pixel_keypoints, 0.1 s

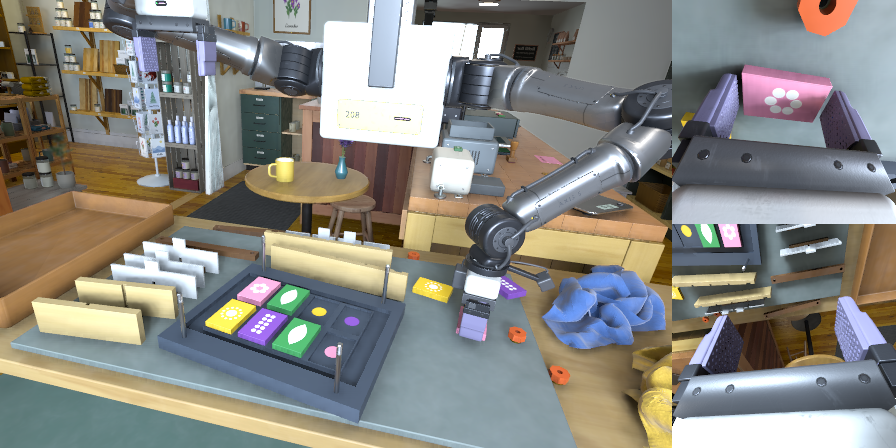R -259 -259 645, -6 92 39, -98 -13 17, 94. L 251 170 721, -6 92 39, -37 34 -86, 83. Base. Camera 454, 6 -92 -39

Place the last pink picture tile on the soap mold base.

R334141500 L649551501633658512636619491 B500500500
